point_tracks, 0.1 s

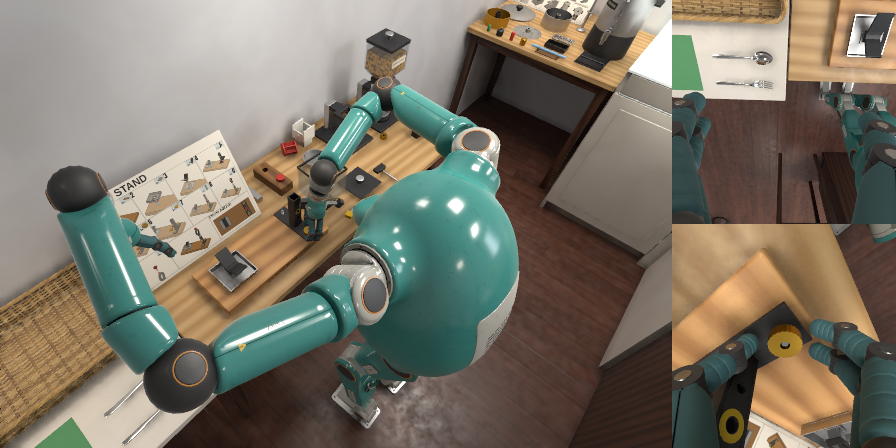R -82 16 1258, -21 64 74, 26 76 -59, 44, tips 0 -31 146, 12 30 146, -12 30 147. L -376 96 770, -4 61 79, 68 -57 47, 126, tips 0 75 145, 12 -74 147, -12 -74 147. Base. Camera 1059, 4 -62 -79
0: (315.2, 201.6, 1.170)
1: (306.0, 220.4, 1.277)
2: (310.5, 236.4, 1.239)
3: (0.000, -0.031, 0.146)
4: (0.012, 0.030, 0.146)
5: (-0.012, 0.030, 0.147)
10: (108.7, 236.9, 0.675)
11: (168.1, 251.0, 0.804)
12: (97.2, 299.8, 0.736)
13: (0.000, 0.075, 0.145)
14: (0.012, -0.074, 0.147)
15: (-0.012, -0.074, 0.147)
base: (0.000, 0.000, 0.000)

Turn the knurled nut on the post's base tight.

0: (315.2, 201.5, 1.170)
1: (306.2, 221.1, 1.275)
2: (310.2, 235.5, 1.241)
3: (0.000, -0.026, 0.146)
4: (0.012, 0.026, 0.146)
5: (-0.012, 0.025, 0.147)
10: (108.6, 236.9, 0.675)
11: (168.1, 251.0, 0.804)
12: (97.2, 299.8, 0.736)
